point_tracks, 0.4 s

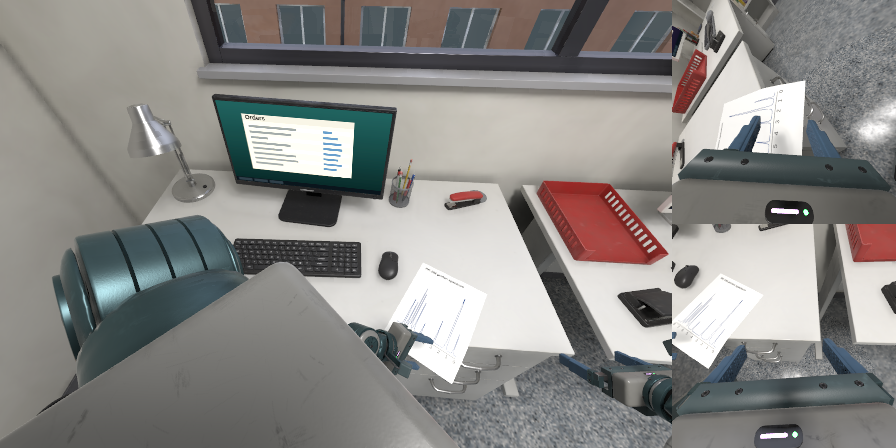R 540 283 607, -3 0 100, 100 -3 3, 110. L 218 331 745, 79 34 50, -44 89 9, 66. Camera 1541, 0 -66 -75
0: (658.3, 391.7, 0.488)
1: (562.6, 359.6, 0.606)
2: (623.2, 357.0, 0.609)
10: (386.8, 345.7, 0.685)
11: (411.9, 366.1, 0.749)
12: (427.7, 337.6, 0.741)

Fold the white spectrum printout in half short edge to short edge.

0: (657.9, 391.3, 0.488)
1: (562.5, 359.3, 0.607)
2: (623.0, 356.7, 0.610)
10: (389.3, 340.9, 0.729)
11: (413.9, 360.0, 0.792)
12: (428.0, 332.5, 0.784)
